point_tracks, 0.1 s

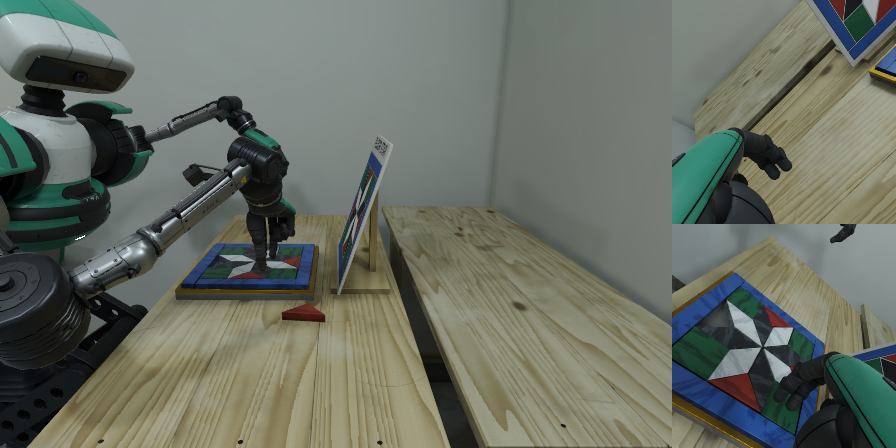R -130 61 787, 0 96 29, 3 -29 96, 42, tips 15 18 124, 24 75 125, 6 75 125, -10 41 64, -22 40 58. L -199 -139 1225, 0 96 27, -98 -5 17, 60, tips 15 -9 124, 24 -84 125, 7 -85 126, -10 -40 66, -21 -39 59. Base. Camera 1155, 0 -96 -27
0: (260.7, 192.3, 0.751)
1: (261.0, 262.4, 0.757)
2: (267.3, 250.1, 0.816)
3: (0.015, 0.018, 0.124)
4: (0.024, 0.075, 0.125)
5: (0.006, 0.075, 0.125)
6: (-0.010, 0.041, 0.064)
7: (-0.022, 0.040, 0.058)
10: (263.6, 131.9, 1.192)
11: (252.1, 174.2, 1.232)
12: (278.9, 175.1, 1.218)
13: (0.015, -0.009, 0.124)
14: (0.024, -0.084, 0.125)
15: (0.007, -0.085, 0.126)
16: (-0.010, -0.040, 0.066)
17: (-0.021, -0.039, 0.059)
base: (0.000, 0.000, 0.000)

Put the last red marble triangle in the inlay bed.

0: (278.7, 198.4, 0.720)
1: (277.7, 271.5, 0.725)
2: (284.3, 258.2, 0.784)
6: (-0.010, 0.041, 0.066)
10: (263.7, 131.9, 1.192)
11: (252.2, 174.2, 1.232)
12: (278.8, 175.1, 1.218)
